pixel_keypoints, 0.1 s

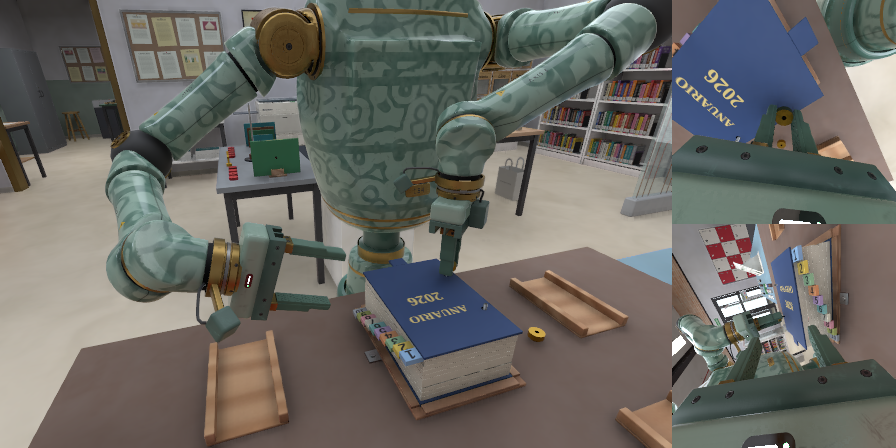R -11 74 454, 92 15 37, -27 91 30, 65. L 188 66 562, 3 92 39, 53 -34 77, 22. Base. Camera 403, -3 -92 -40

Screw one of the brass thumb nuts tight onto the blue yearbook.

R400566500 L619456502614552495609564509 B500500500
